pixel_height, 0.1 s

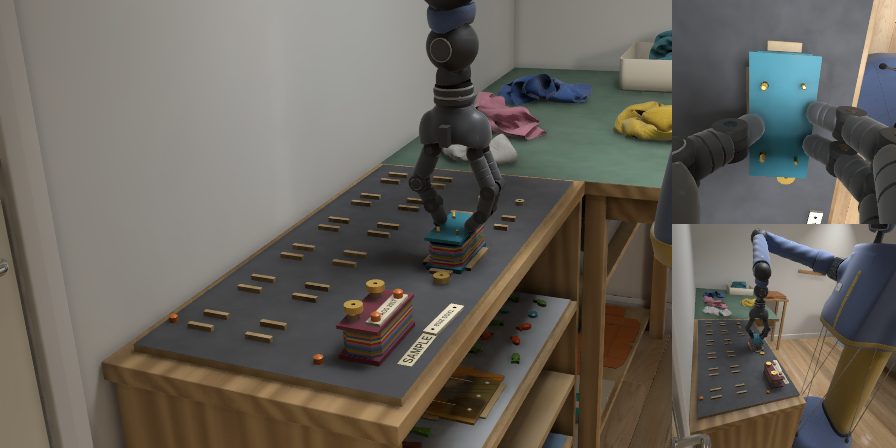R 156 531 1406, 1 100 -1, 89 -1 -45, 34, tips 0 -28 177, 15 28 178, -15 28 178. Base. Camera 617, -2 36 93, 100 6 0

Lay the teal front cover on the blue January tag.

R456216081500500500485t500511496i500492498m500489497 B500500500
